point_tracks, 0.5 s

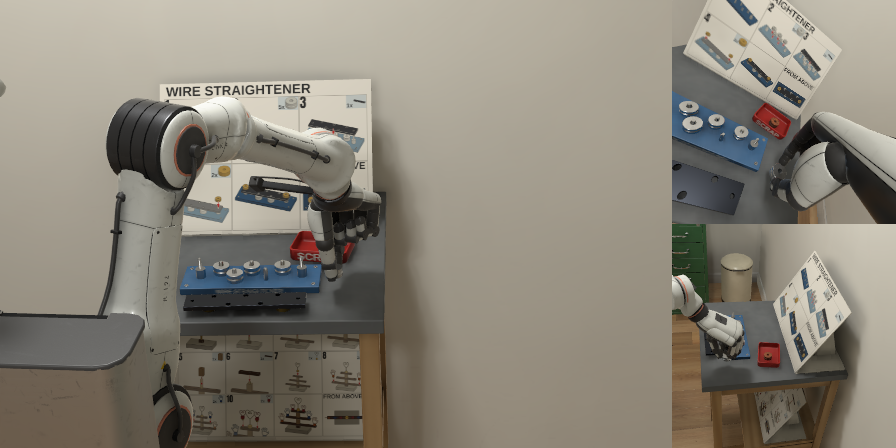R -3 69 1954, 4 89 46, 22 -45 86, 11, tips 21 43 176, 22 88 178, 10 61 96, -14 57 86, -30 58 77. Camera 994, -4 -89 -45
0: (330.6, 200.5, 1.899)
1: (331.4, 266.5, 1.941)
2: (335.3, 258.1, 1.967)
3: (0.021, 0.043, 0.176)
4: (0.022, 0.088, 0.178)
5: (0.010, 0.061, 0.096)
6: (-0.014, 0.057, 0.086)
7: (-0.030, 0.058, 0.077)

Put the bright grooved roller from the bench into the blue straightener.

0: (279.8, 183.2, 1.917)
1: (282.9, 247.9, 1.961)
2: (284.6, 242.6, 1.979)
3: (0.023, 0.056, 0.173)
4: (0.023, 0.076, 0.175)
5: (0.010, 0.064, 0.090)
6: (-0.015, 0.060, 0.080)
7: (-0.031, 0.060, 0.072)
